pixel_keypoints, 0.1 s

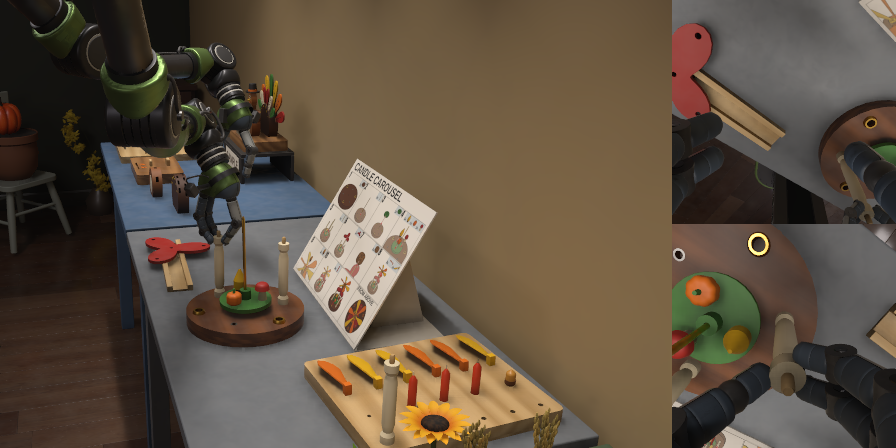R -235 26 1545, -4 95 32, -84 -21 50, 12, tips 0 -15 143, 12 14 146, -12 13 145. L -236 -127 1723, -9 98 20, 79 19 -58, 75, tips 0 47 145, 12 -46 147, -12 -45 147. Base. Camera 685, 3 -95 -32

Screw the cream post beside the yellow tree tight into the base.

R382432501386520500381516500t500501500i500499500m500499500 L399335500411420499380410501t500501500 B500500500
